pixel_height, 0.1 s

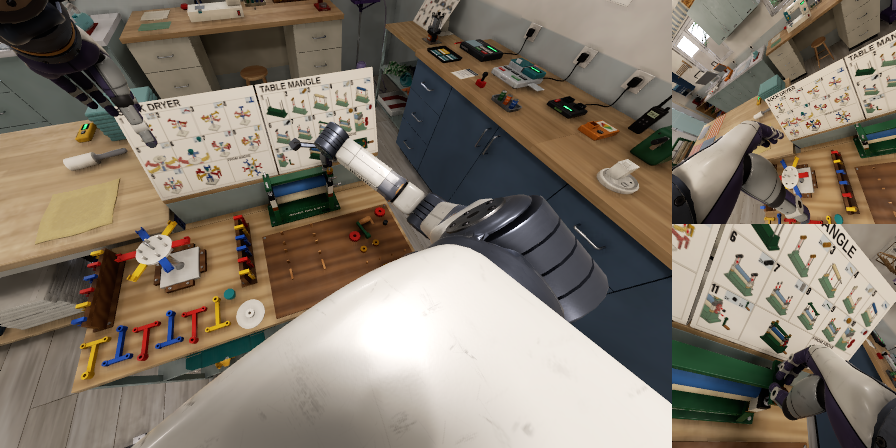R -28 566 602, -1 100 2, -1 -2 100, 10, tips 27 43 120, 24 68 126, 6 68 125, -10 40 64, -22 40 57. L -317 215 334, 0 100 0, 63 0 -78, 96, tips 15 12 123, 21 -106 124, 4 -106 125, -13 -107 122, -28 -104 102. Base. Head -39 57. Camera 782, 0 84 54, 100 0 0

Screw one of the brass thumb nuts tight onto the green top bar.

R329169211498500498533t480467504i499501500m500501500r500499502l500500502 L139120568500500500500 B500500500 E500500
